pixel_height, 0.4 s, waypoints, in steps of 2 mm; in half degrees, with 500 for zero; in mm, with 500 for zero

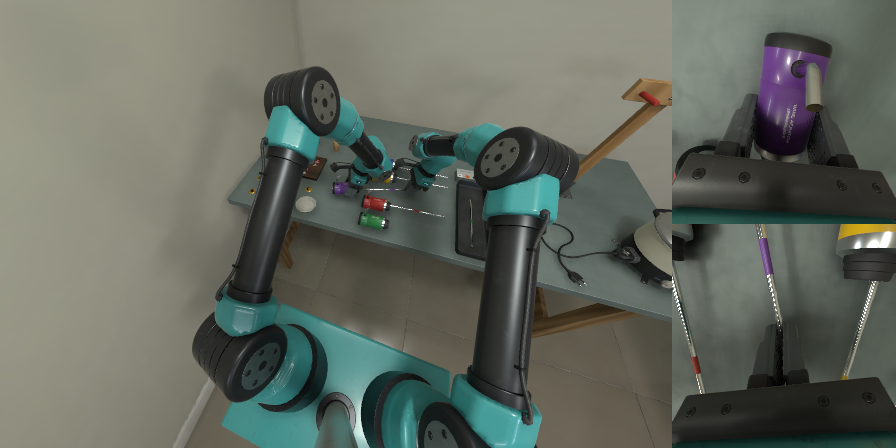R 295 658 618, -30 95 0, 3 1 100, 4. L 54 663 633, -35 94 1, 4 0 100, 49. Camera 1490, 0 82 57, 100 0 0

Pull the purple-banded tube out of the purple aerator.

R412187420500500500496 L348187413500500500486
